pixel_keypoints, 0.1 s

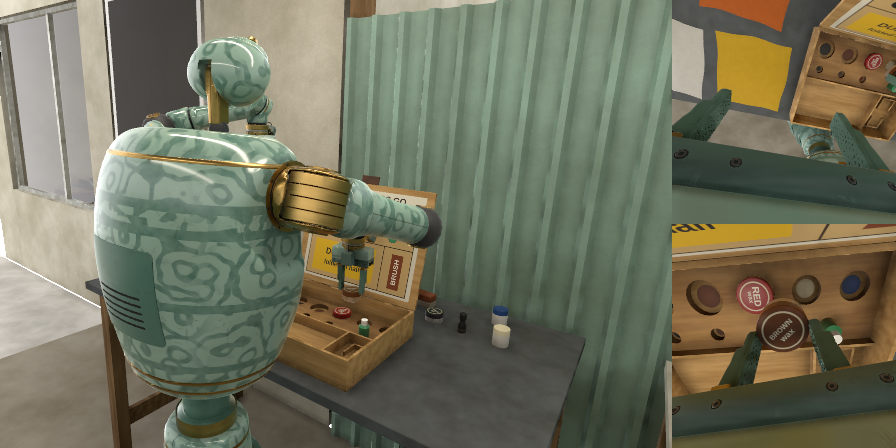R 44 180 1260, -4 97 23, 89 14 -43, 53. L -243 -153 1366, -4 97 23, 81 17 -56, 110. Base. Camera 599, 4 -97 -23

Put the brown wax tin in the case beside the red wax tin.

R503528521493584520512590521 L421366500436428500407422500 B500500500
